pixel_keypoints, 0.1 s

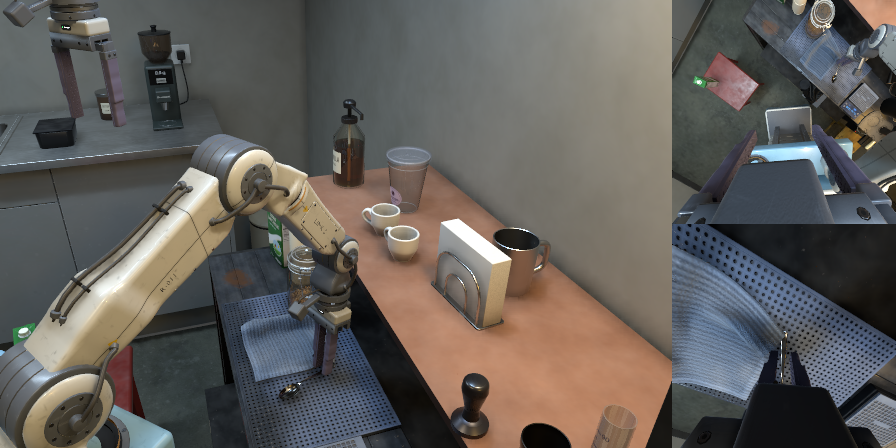R -26 269 1045, -10 91 40, 66 36 -66, 17. L -364 -168 830, 0 88 48, 89 22 -40, 80. Camera 1619, 0 -88 -48

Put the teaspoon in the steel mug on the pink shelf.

R485637493474709493486724493 L244211500
